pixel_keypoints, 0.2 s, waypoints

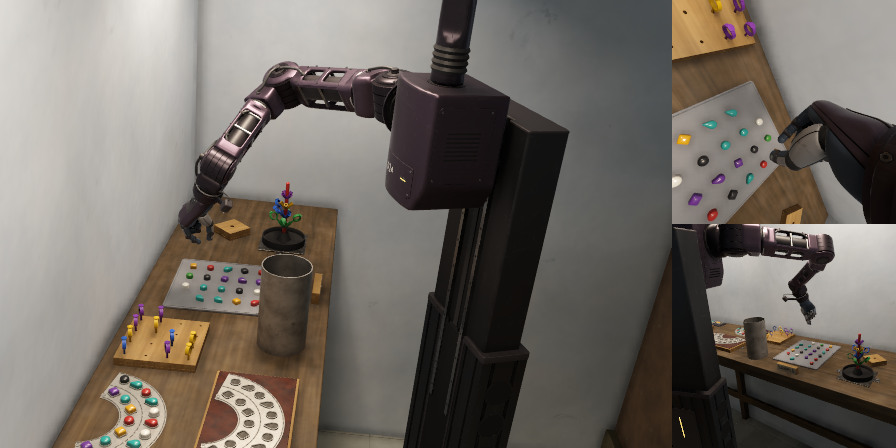R -301 33 1707, 21 66 72, -95 31 -1, 5, tips 13 27 105, 13 52 105, 6 36 62, -8 34 55, -18 33 50. Base. Camera 1740, 10 -91 -41

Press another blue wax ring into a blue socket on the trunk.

R345481468365537468352543467t500500500i500501500m499500500r500500500l500500500 B500500500
